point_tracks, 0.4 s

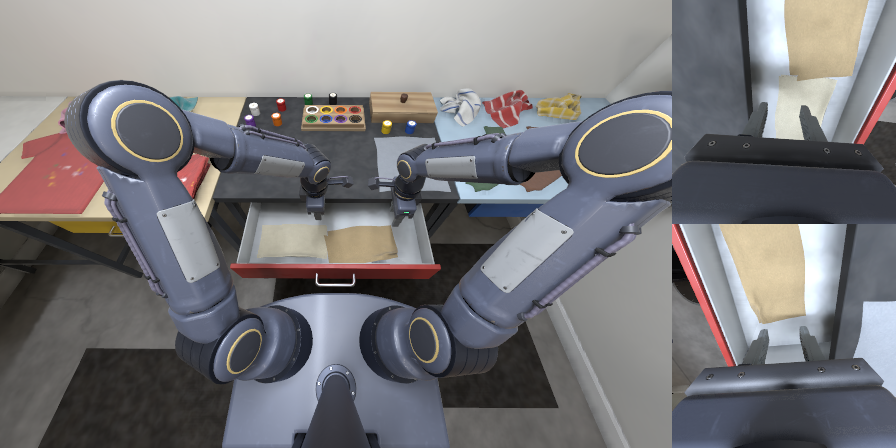R 182 -25 696, 0 50 87, 1 -87 50, 44. L -55 -47 716, 0 40 91, -1 91 -40, 46. Base. Head 0 60. Camera 1427, 0 -50 -87
0: (404.0, 190.8, 0.592)
1: (395.0, 223.8, 0.680)
2: (392.5, 206.3, 0.712)
10: (314.6, 187.8, 0.606)
11: (317.3, 217.7, 0.702)
12: (318.2, 199.3, 0.729)
base: (0.000, 0.000, 0.000)
head: (0.001, 1.048)

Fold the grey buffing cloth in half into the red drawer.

0: (397.9, 171.5, 0.600)
1: (389.8, 206.6, 0.688)
2: (387.5, 190.0, 0.720)
10: (311.9, 167.2, 0.606)
11: (314.9, 201.5, 0.698)
12: (315.9, 184.3, 0.728)
